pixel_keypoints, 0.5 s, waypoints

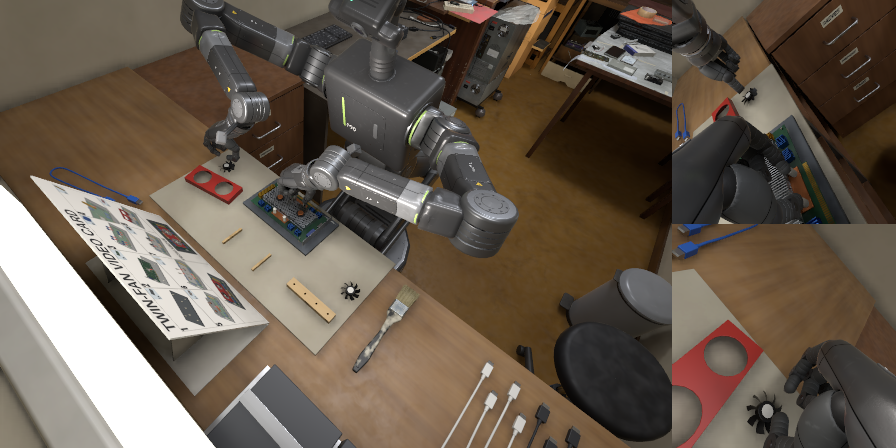R -321 -190 951, -8 59 81, -92 -36 17, 11, tips 18 29 106, 18 66 108, 6 44 74, -10 40 66, -22 39 60. L -96 -75 875, -11 57 82, 74 60 -32, 11, tips 15 -28 124, 15 -65 124, 6 -44 74, -10 -40 66, -22 -39 60. Base. Camera 1531, 9 -58 -81

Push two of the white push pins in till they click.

R379349500394404499382397501t500500500i500500500m500500500r500500500l500500500 L463415519468469512459457517t500501501i499496502m500500500r500500500l500500500 B500500500
